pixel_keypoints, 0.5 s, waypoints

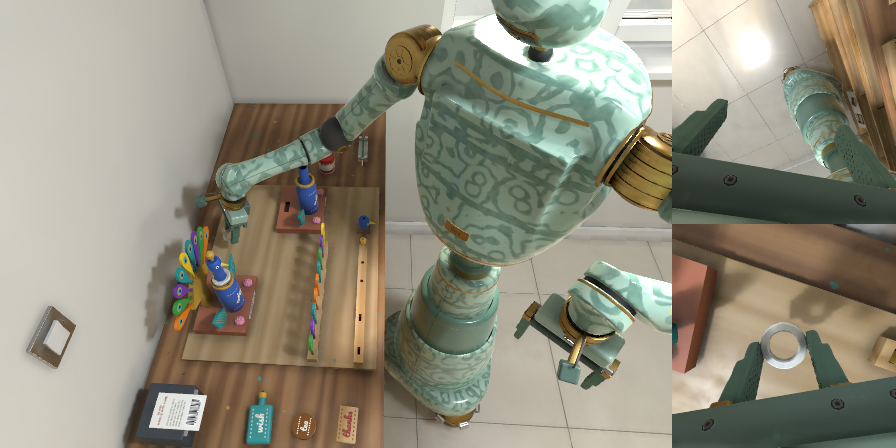R -303 26 1307, -20 68 70, -45 -70 55, 45. L 357 216 740, 5 60 80, -70 -55 45, 110. Base. Camera 1126, -5 -60 -80

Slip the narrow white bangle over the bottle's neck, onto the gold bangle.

R440385452441447456431429451 L743649500680656500752736500 B500500500
